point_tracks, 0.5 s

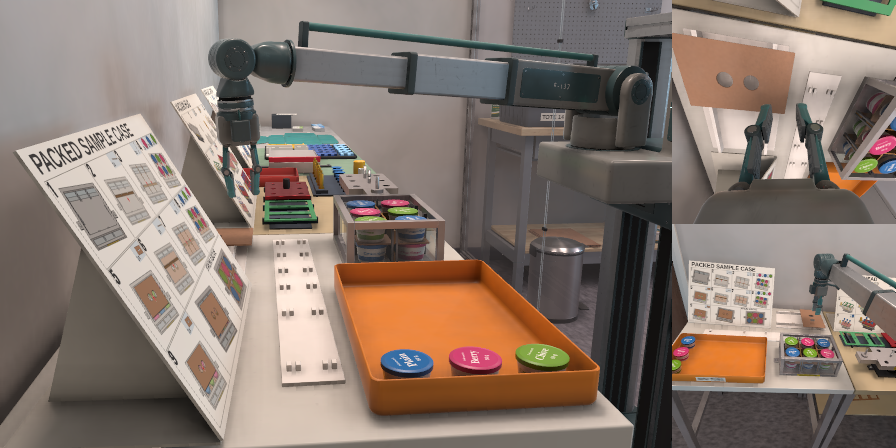R -170 -67 1159, 4 96 29, 96 -12 26, 31. Camera 328, 0 -97 -24
0: (236.2, 120.6, 1.124)
1: (228.1, 187.8, 1.152)
2: (255.8, 184.8, 1.165)

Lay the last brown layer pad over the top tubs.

0: (196.2, 153.9, 1.144)
1: (185.6, 218.7, 1.170)
2: (213.5, 218.1, 1.175)
